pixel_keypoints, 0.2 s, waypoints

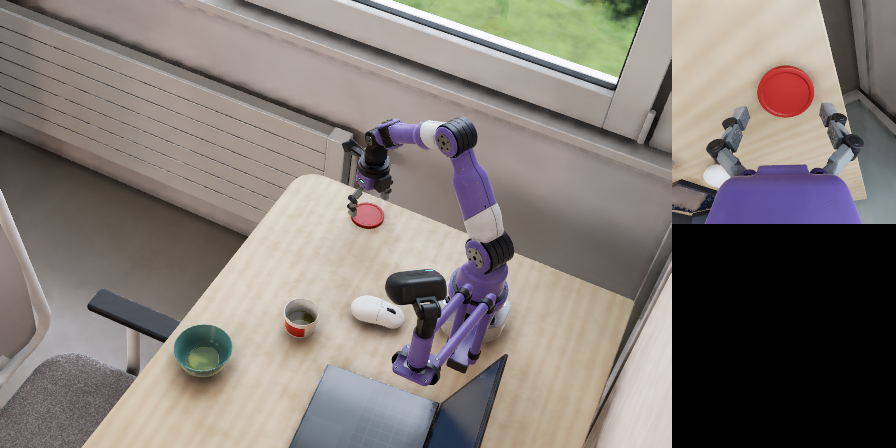R 72 -39 2145, -7 69 72, 78 -41 47, 82. Camera 2300, 8 -69 -72

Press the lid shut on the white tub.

R536421506
